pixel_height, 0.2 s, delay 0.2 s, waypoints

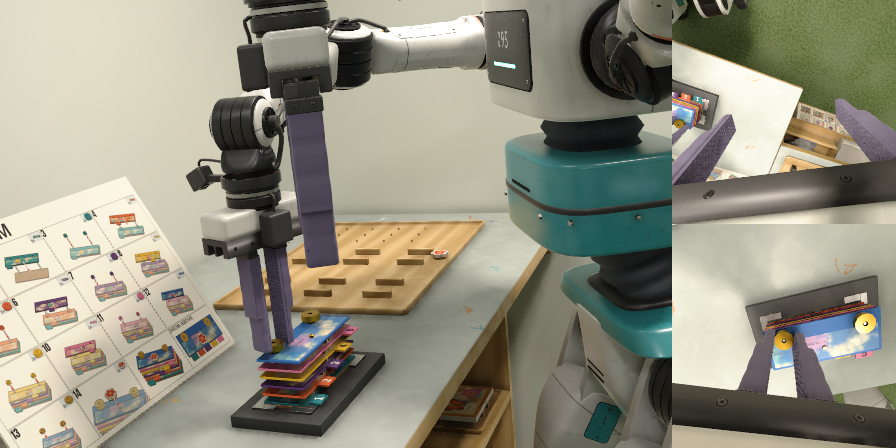R -118 365 978, 0 100 0, 71 0 70, 23. L -37 172 704, 0 100 0, 8 0 -100, 128. Base. Camera 462, -3 23 97, 99 11 0

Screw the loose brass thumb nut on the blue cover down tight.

R272337095500510500489 L315228290 B500500500
